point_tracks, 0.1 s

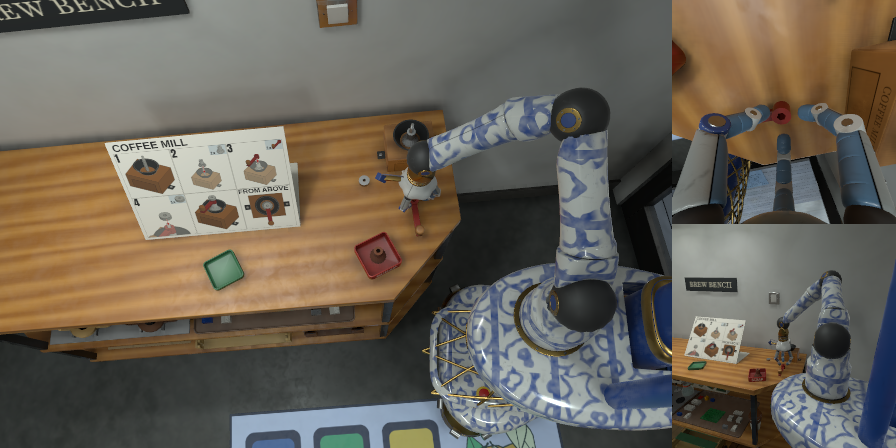R 205 -73 1352, 6 27 96, 59 -79 18, 38, tips 0 -27 147, 23 13 147, -23 13 147. Base. Camera 1294, -6 -35 -94
0: (417.4, 178.8, 1.237)
1: (407.1, 203.6, 1.347)
2: (419.5, 186.4, 1.357)
3: (0.000, -0.027, 0.147)
4: (0.023, 0.013, 0.147)
5: (-0.023, 0.013, 0.147)
base: (0.000, 0.000, 0.000)

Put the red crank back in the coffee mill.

0: (417.1, 182.6, 1.255)
1: (406.6, 206.7, 1.365)
2: (418.8, 189.5, 1.376)
4: (0.024, 0.014, 0.147)
5: (-0.024, 0.013, 0.147)
